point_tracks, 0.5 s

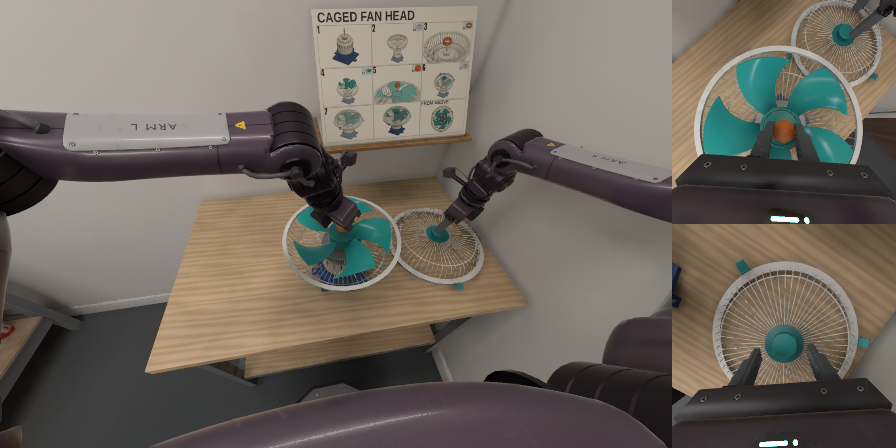R 339 -2 697, -14 53 83, 72 -53 46, 65. L 16 -2 541, 26 38 89, 74 50 -44, 29. Base. Head -10 49. Camera 631, 0 -66 -76
0: (468.6, 198.0, 0.597)
1: (437.1, 229.6, 0.677)
2: (450.6, 215.3, 0.716)
10: (326.8, 198.4, 0.435)
11: (349.4, 227.4, 0.530)
12: (334.0, 217.2, 0.552)
base: (0.000, 0.000, 0.000)
head: (-0.173, 0.851)

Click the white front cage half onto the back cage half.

0: (468.6, 198.1, 0.597)
1: (437.1, 229.6, 0.677)
2: (450.6, 215.3, 0.716)
10: (326.0, 197.8, 0.437)
11: (344.0, 223.7, 0.539)
12: (337.7, 219.6, 0.548)
